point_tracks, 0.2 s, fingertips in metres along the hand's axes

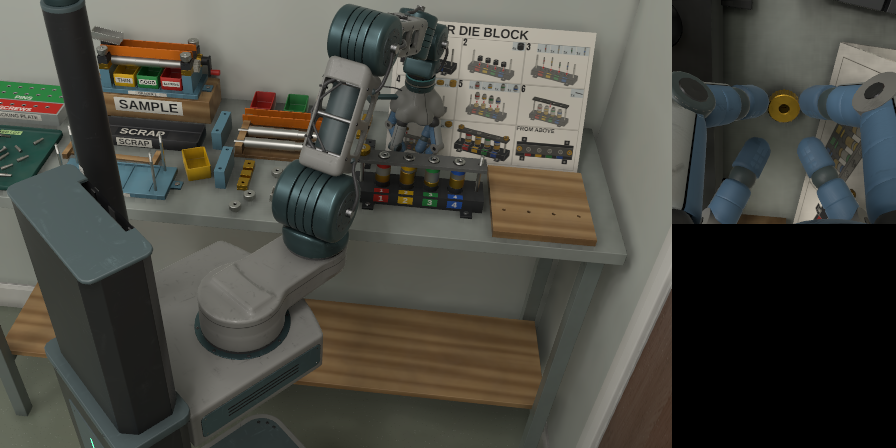R 162 -155 1583, -3 76 65, 68 -46 57, 37, tips 0 -28 157, 28 0 157, 0 28 157, -28 0 157. Base. Camera 963, 3 -76 -65
0: (416.5, 102.0, 1.504)
1: (402.3, 156.0, 1.567)
2: (419.1, 145.1, 1.599)
3 thumb: (0.000, -0.028, 0.157)
4 index: (0.028, 0.000, 0.157)
5 middle: (0.000, 0.028, 0.157)
6 ring: (-0.028, 0.000, 0.157)
base: (0.000, 0.000, 0.000)

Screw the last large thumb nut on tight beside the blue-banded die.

0: (415.4, 111.8, 1.519)
1: (402.3, 164.2, 1.584)
2: (417.1, 154.7, 1.611)
3 thumb: (0.000, -0.024, 0.157)
4 index: (0.023, 0.000, 0.157)
5 middle: (0.000, 0.024, 0.157)
6 ring: (-0.023, 0.000, 0.157)
